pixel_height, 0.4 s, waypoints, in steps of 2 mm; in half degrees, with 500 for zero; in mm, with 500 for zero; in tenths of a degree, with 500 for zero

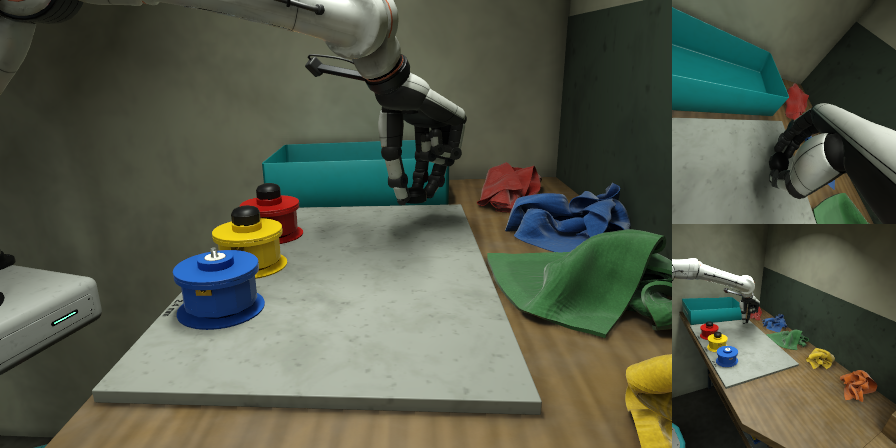R 119 213 846, 1 100 0, 73 -1 69, 31, tips 21 38 177, 34 90 178, 9 91 178, -14 58 85, -30 58 76. Base. Camera 1095, -2 30 95, 100 5 0

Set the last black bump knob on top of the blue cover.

R380187449499482501485t501515496i499494498m500493497r499501495l500501496
